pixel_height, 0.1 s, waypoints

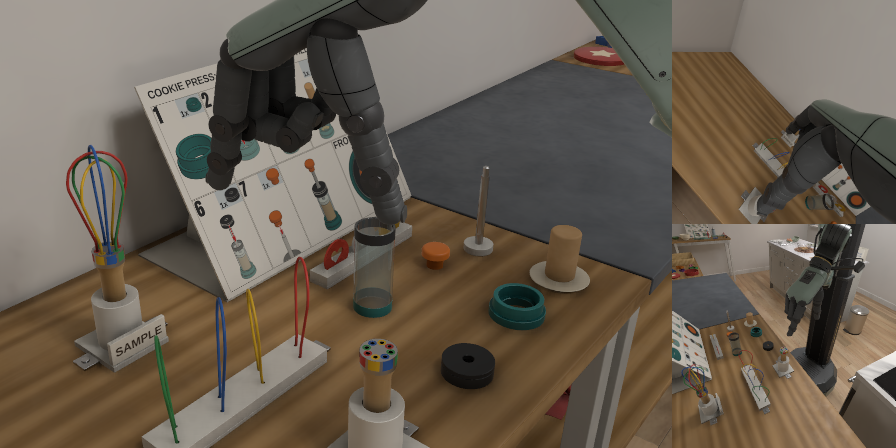R -26 223 487, 0 100 0, -91 0 42, 81, tips 20 -13 147, 20 120 150, 8 54 96, -13 48 84. Camera 567, 0 46 89, 100 0 0

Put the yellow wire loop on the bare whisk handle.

R294180342500500500498t500502500i499499500m501499494r500500496
